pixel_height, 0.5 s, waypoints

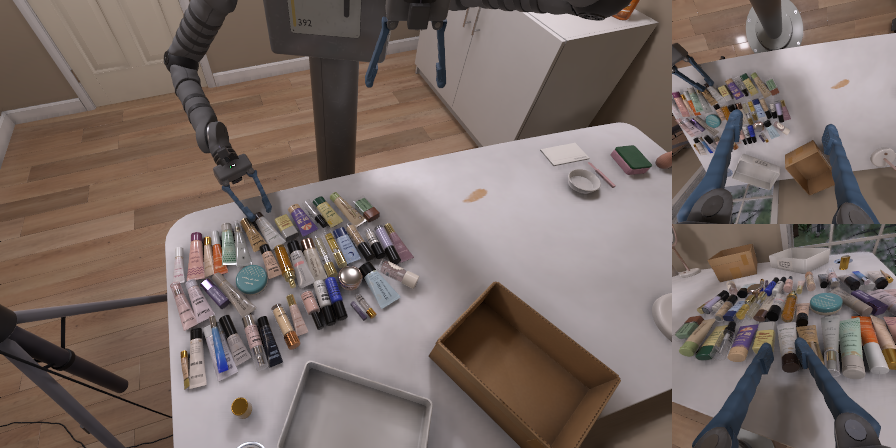R -224 776 612, 54 42 -73, -81 0 -59, 35. L 129 405 645, 0 100 0, 100 0 -3, 124. Camera 818, -1 81 59, 100 2 0

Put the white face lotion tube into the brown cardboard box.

R261215020
